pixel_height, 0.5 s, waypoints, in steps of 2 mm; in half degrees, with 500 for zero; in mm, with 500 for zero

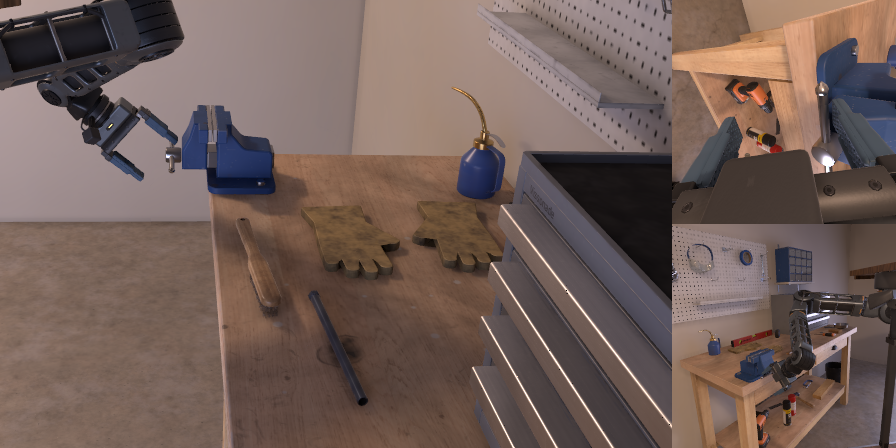R -311 667 1612, 76 65 11, 64 -76 9, 94. Camera 1571, 3 44 90, 100 -8 0

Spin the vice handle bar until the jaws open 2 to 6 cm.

R153199421500500500500
